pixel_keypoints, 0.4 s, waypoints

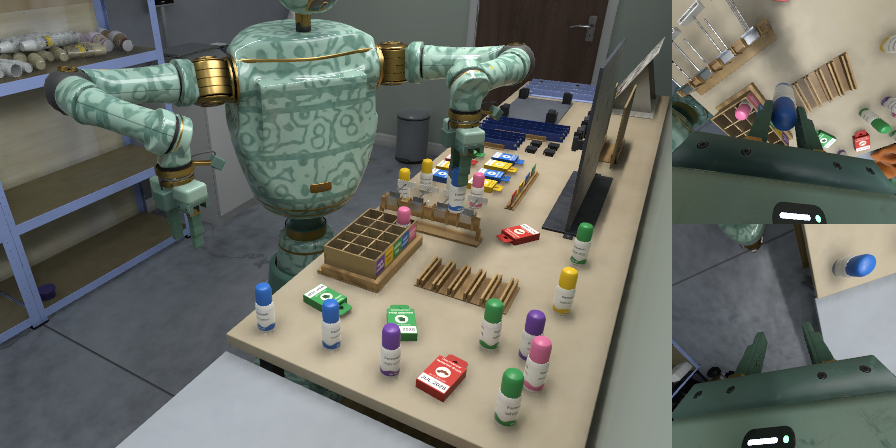R -289 25 1035, 2 88 48, 79 28 -54, 51. L 274 -105 1186, 3 88 48, 23 46 -86, 31. Base. Camera 697, -2 -88 -48

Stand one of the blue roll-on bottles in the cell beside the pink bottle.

R341433500 L564352524565433526558422520 B500500500
